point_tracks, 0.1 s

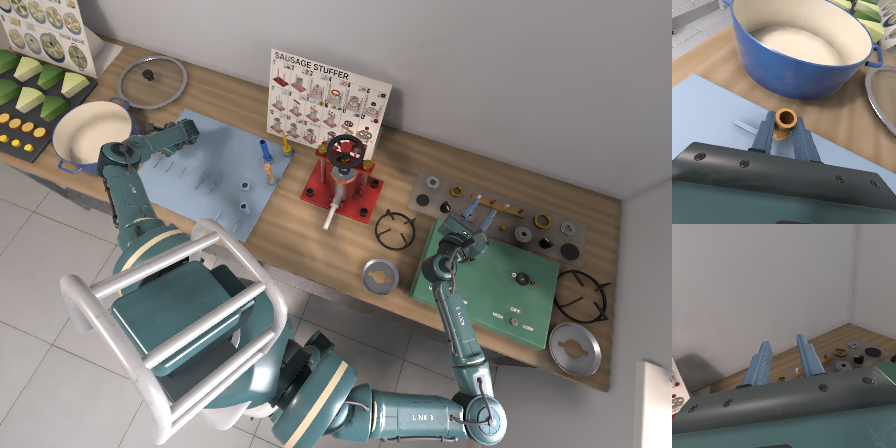R 368 -38 823, 65 -66 37, 76 62 -22, 35. L -659 -285 1202, -82 11 57, 12 -93 35, 25. Base. Camera 1081, 2 -36 -93
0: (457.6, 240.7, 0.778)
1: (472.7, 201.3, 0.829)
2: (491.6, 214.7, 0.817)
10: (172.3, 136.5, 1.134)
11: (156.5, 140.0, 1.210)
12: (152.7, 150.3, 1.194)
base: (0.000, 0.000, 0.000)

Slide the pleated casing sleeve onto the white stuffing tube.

10: (170.3, 133.5, 1.117)
11: (153.4, 140.0, 1.189)
12: (151.6, 144.8, 1.182)
